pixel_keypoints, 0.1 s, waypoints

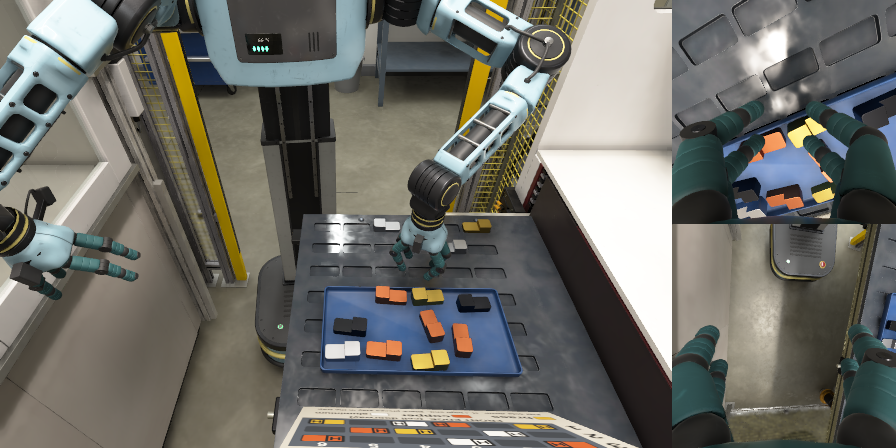R -388 80 622, 20 47 86, 97 -24 -10, 112, tips 19 -66 131, 19 66 131, -19 66 131, -19 -66 131. L 172 84 821, 3 68 73, 89 32 -33, 36, tips 19 27 131, 19 -26 131, -19 -27 131, -19 27 131. Base. Camera 721, -1 -71 -70

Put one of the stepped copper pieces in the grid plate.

R190526500221587500295559500t500500500i500500500m500500500r500500500 L602544431607600450575598431t500499500i500499500m500500500r500500500 B500500499
